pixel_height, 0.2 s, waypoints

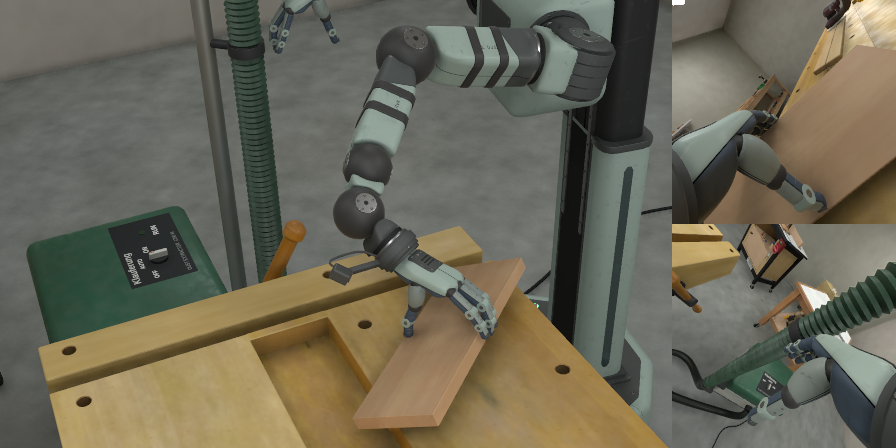R -91 714 1600, 0 100 0, -97 0 -24, 81, tips 13 -10 103, 18 89 104, 3 90 105, -11 90 102. L 100 894 1040, 21 94 -29, -84 32 43, 81, tips 15 20 98, 18 -96 100, 3 -96 102, -11 -96 98. Camera 937, -3 56 83, 100 6 0

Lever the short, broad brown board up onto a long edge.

R304042223 L441333038491500477500t498475506i500512504m500509502r500502501
